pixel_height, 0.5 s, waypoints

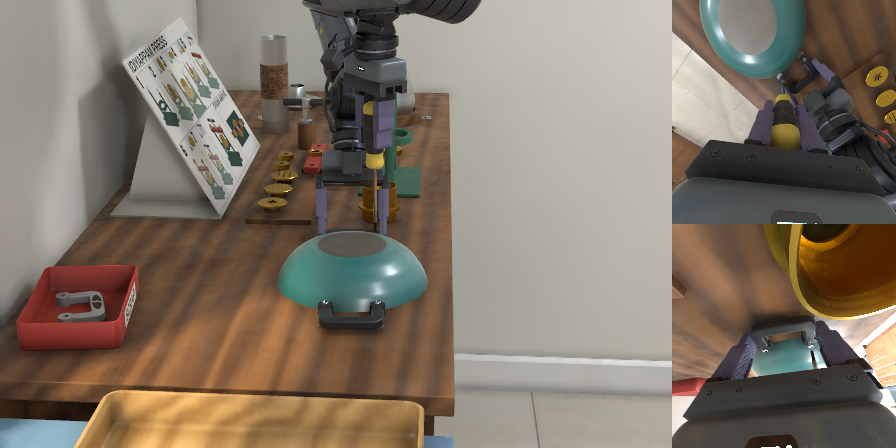R 22 620 1650, -1 87 -50, 100 0 -3, 85. L 55 462 1621, 0 100 0, -56 0 83, 30. Base. Camera 643, 0 35 94, 100 1 0

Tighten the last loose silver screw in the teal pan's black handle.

R352229022500500500490 L375136180499375500470 B500500500
